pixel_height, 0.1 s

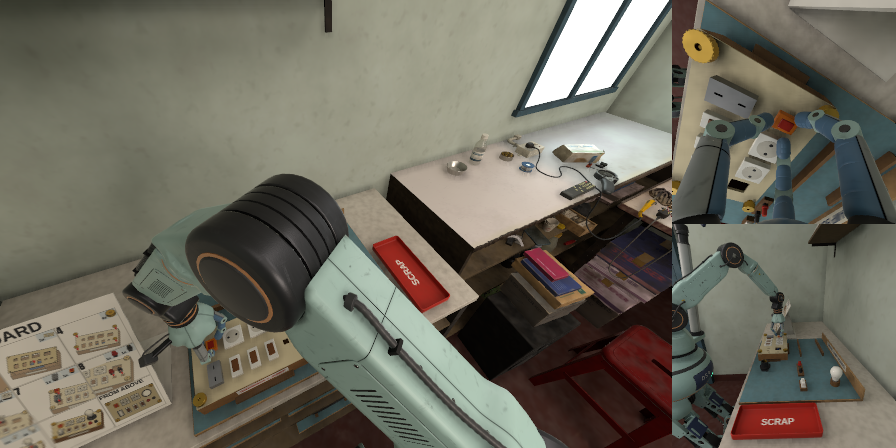R -303 642 249, 0 100 1, -43 -1 90, 29, tips 0 -22 146, 20 11 146, -20 11 146. Base. Camera 732, 0 70 71, 100 0 0

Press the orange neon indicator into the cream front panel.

R206340104500500500503t500499500i501501500m499501500 B500500500
